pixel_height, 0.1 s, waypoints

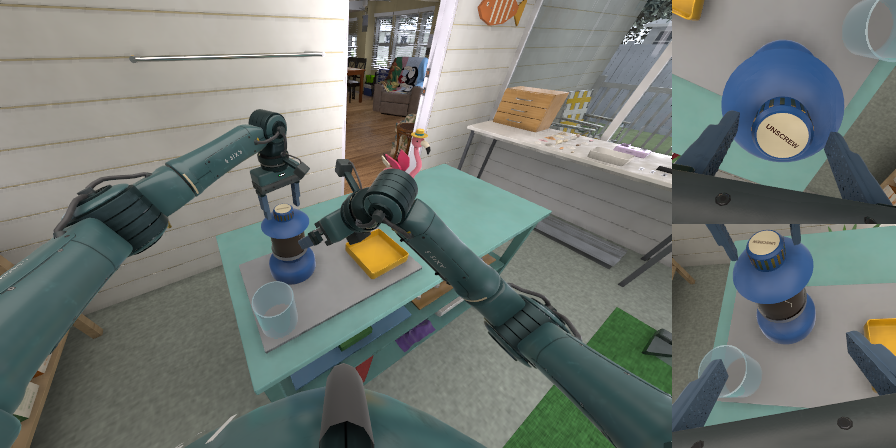R -21 321 370, -46 73 50, 73 0 68, 110. L -145 349 496, -1 100 0, -72 0 -69, 80. Base. Camera 604, 0 63 77, 100 0 0

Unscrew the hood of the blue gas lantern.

R325229284 L282208250499530500500 B500500500
